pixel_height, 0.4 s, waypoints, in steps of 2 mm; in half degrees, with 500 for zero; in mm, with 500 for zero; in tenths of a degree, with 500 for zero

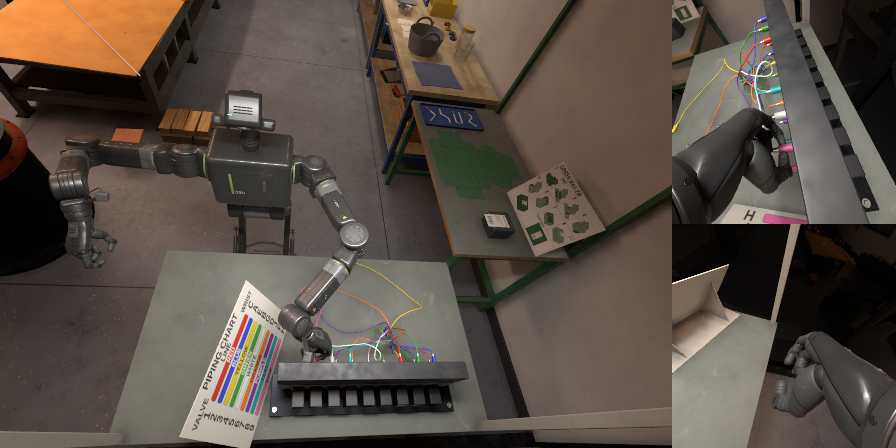R -539 893 432, 36 93 -6, -15 -1 -99, 15, tips 17 26 106, 17 68 108, 7 43 74, -10 40 66, -22 39 60. L 90 1060 201, -15 92 -37, -95 -24 -22, 2, tips 15 -34 106, 19 -57 108, 7 -46 62, -10 -43 55, -22 -42 50. Base. Camera 2057, 12 81 57, 99 -15 0

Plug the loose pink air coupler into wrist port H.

R108257582500500500501t500500500i500501500m500500499r500500499l500500500 L313361499499500500498t507484491i502515491m500500500r500500500l500500500 B500500500
